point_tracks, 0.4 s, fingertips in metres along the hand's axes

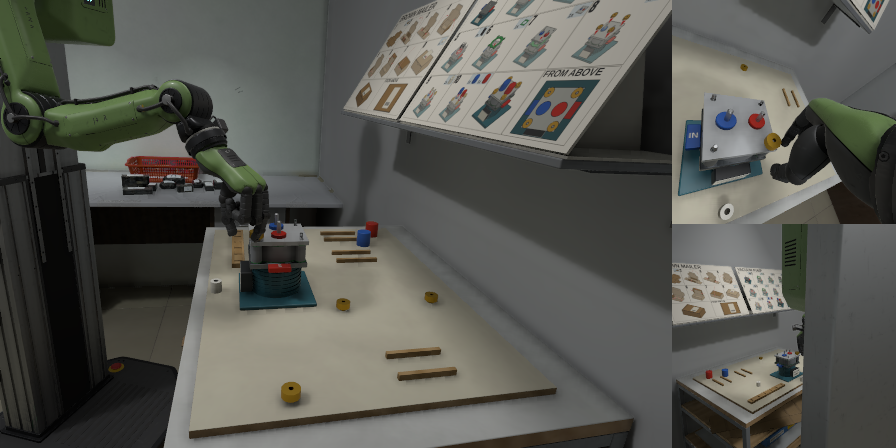R -154 12 685, -7 96 29, 90 18 -39, 17, tips 15 25 124, 15 70 125, 6 43 74, -10 40 66. Base. Camera 1193, 7 -95 -30
0: (243.2, 157.7, 0.651)
1: (233.5, 227.9, 0.692)
2: (251.7, 232.2, 0.678)
3 thumb: (0.015, 0.025, 0.124)
4 index: (0.015, 0.070, 0.125)
5 middle: (0.006, 0.043, 0.074)
6 ring: (-0.010, 0.040, 0.066)
base: (0.000, 0.000, 0.000)

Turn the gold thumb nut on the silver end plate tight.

0: (263.9, 157.6, 0.665)
1: (253.9, 226.1, 0.708)
2: (272.3, 229.9, 0.696)
4 index: (0.015, 0.069, 0.125)
6 ring: (-0.010, 0.040, 0.065)
